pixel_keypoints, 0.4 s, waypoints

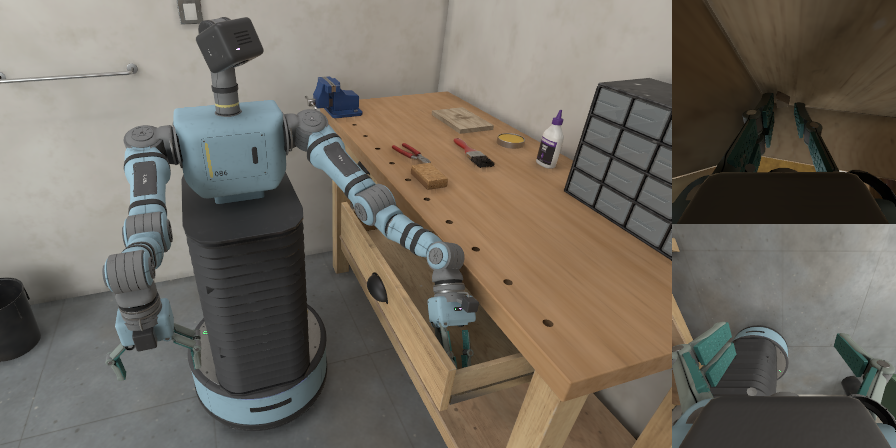R -327 269 819, 0 84 54, -96 16 -25, 120. L 244 293 874, 5 97 -24, 96 1 27, 27. Camera 1465, 0 -84 -54

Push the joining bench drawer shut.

R310645500 L622548416641643427614646431
